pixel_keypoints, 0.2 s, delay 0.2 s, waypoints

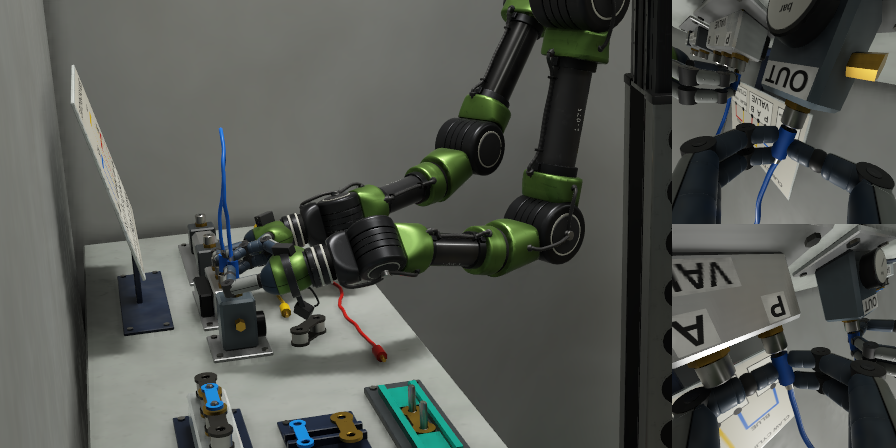R -187 63 1803, -66 31 -69, 71 -6 -71, 9, tips 0 -13 127, 12 11 130, -12 14 129. L -163 65 1680, -83 -2 56, -49 49 -72, 7, tips 0 11 126, 12 -13 130, -12 -13 130. Base. Camera 648, -6 -96 -28

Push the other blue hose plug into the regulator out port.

R436537503381576502388575505t500517488i500486491m500485493 L455586503388587505396576502t500485490i500515491m500514492 B500500500
